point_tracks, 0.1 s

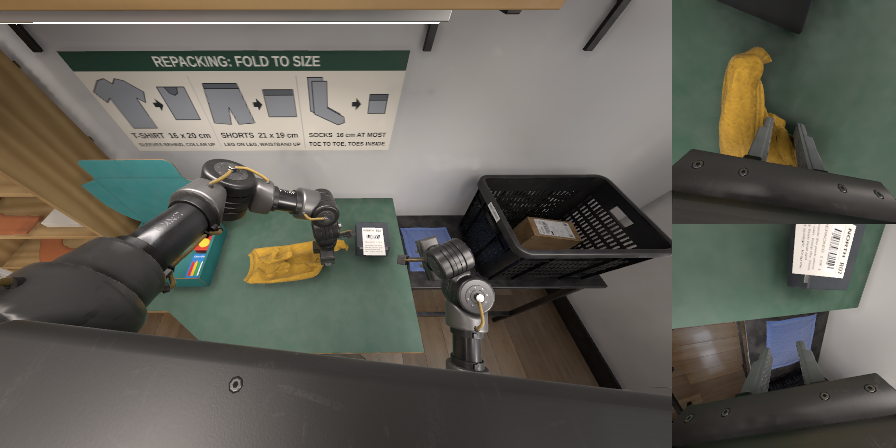R 266 105 696, 9 14 99, -27 -95 16, 35. L -32 126 825, 0 54 84, 10 84 -54, 29. Base. Head 6 54. Camera 768, 0 -58 -81
0: (434.1, 257.4, 0.577)
1: (423.5, 265.5, 0.692)
2: (417.7, 248.4, 0.700)
10: (325.3, 241.8, 0.724)
11: (326.9, 263.4, 0.812)
12: (325.8, 251.0, 0.838)
base: (0.000, 0.000, 0.000)
head: (0.101, 0.951)

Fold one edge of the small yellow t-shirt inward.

0: (434.1, 257.5, 0.577)
1: (423.5, 265.5, 0.692)
2: (417.7, 248.4, 0.700)
10: (325.4, 243.0, 0.729)
11: (327.0, 264.2, 0.817)
12: (325.9, 251.9, 0.844)
head: (0.102, 0.950)
